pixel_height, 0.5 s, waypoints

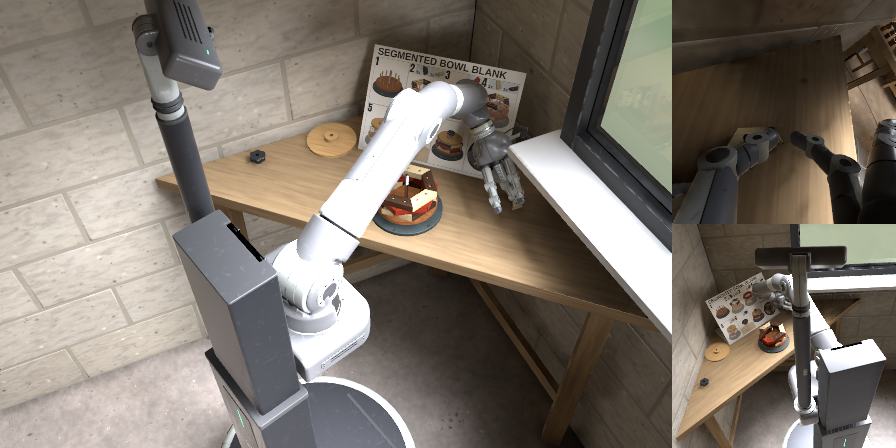R 396 1308 1243, 44 71 -55, -30 -47 -83, 13, tips 0 -19 175, 30 121 160, 0 18 178, -30 125 157. Base. Camera 1355, -4 75 66, 100 6 0

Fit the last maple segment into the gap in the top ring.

R492201045500500501504t500498501i500504496m500500500r500500500 B500500500
